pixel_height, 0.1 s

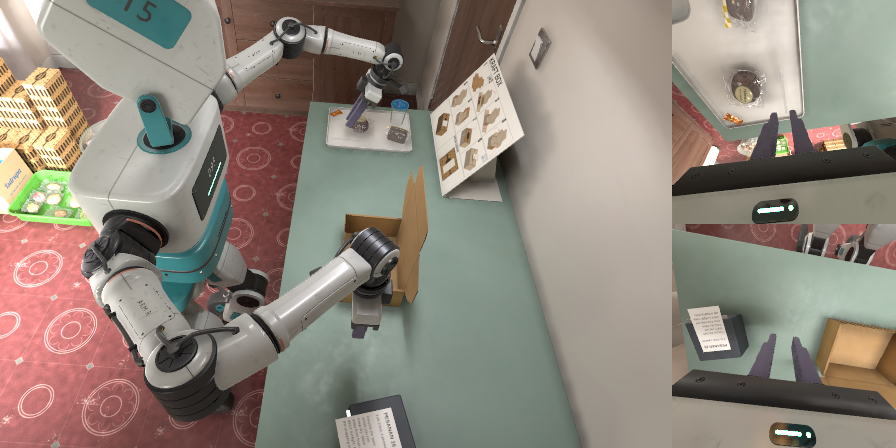R 87 762 344, 1 100 0, 5 0 100, 30. L 94 841 1107, -40 92 3, -8 0 -100, 22. Base. Camera 927, 4 78 62, 100 -5 0

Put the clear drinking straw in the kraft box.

R359324163500500500500 L350120084500500500500 B500500500
